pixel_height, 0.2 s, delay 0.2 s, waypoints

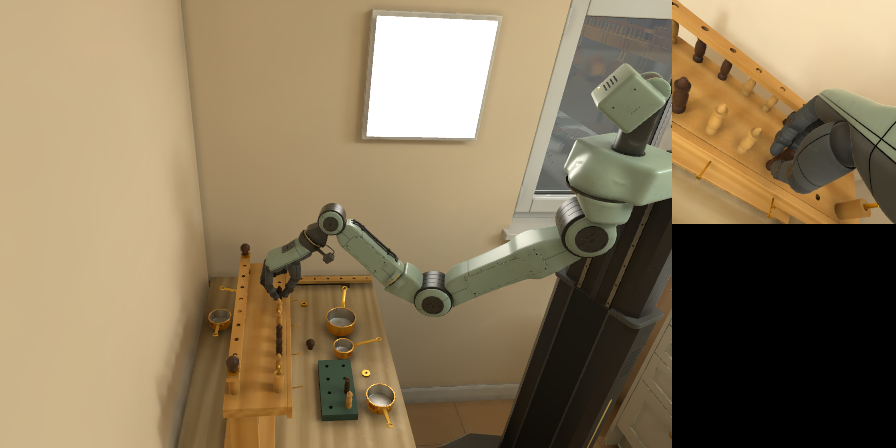R -109 856 1069, -5 100 0, -99 -5 -10, 4, tips 19 45 148, 31 67 149, 8 69 149, -14 52 67. Base. Camera 1147, 3 51 86, 100 -5 0

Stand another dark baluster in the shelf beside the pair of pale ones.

R279290296501500488503t500499500i500501500m500501500r500500500
